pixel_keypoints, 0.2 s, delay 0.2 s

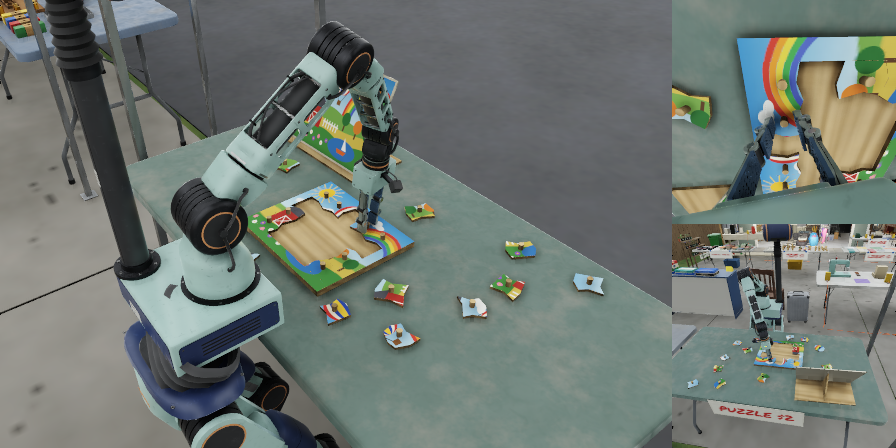R 81 -9 1649, -6 74 66, -64 48 -60, 34. Base. Camera 1019, -3 -80 -59

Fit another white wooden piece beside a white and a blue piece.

R535430493537479493523494493 B500500500
